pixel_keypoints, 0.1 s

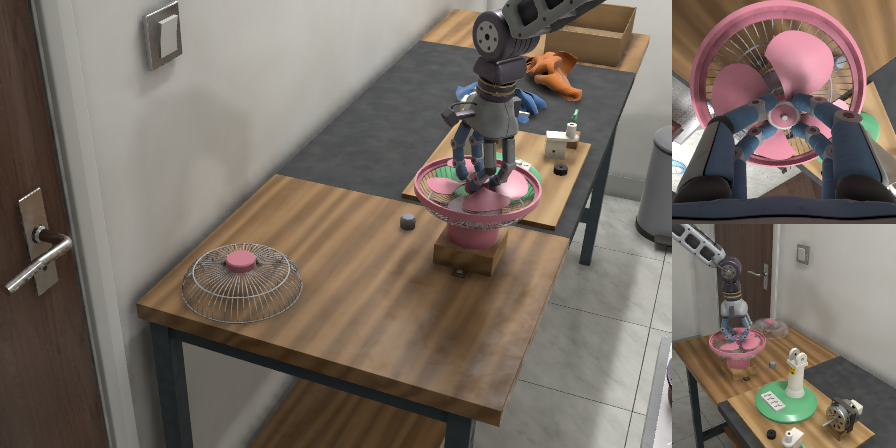R 237 -80 1432, -7 82 57, -46 -53 71, 16, tips 20 -15 146, 18 17 146, -18 15 146, -18 -17 146. Camera 830, 1 -86 -52

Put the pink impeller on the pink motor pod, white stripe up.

R652337502644438506636428498t498512495i501482493m501483493r501519492
